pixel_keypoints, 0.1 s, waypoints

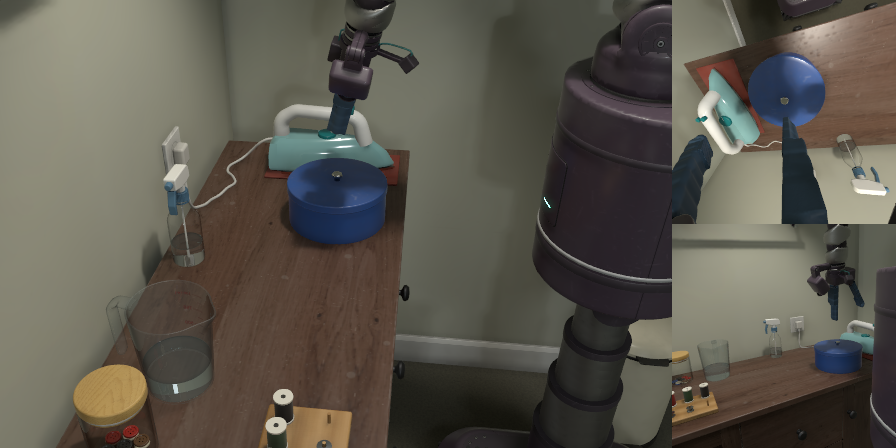R 4 -185 1310, -21 69 69, -19 67 -72, 116. Camera 778, 0 -84 -55

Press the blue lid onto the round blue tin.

R517266497507317497495378497
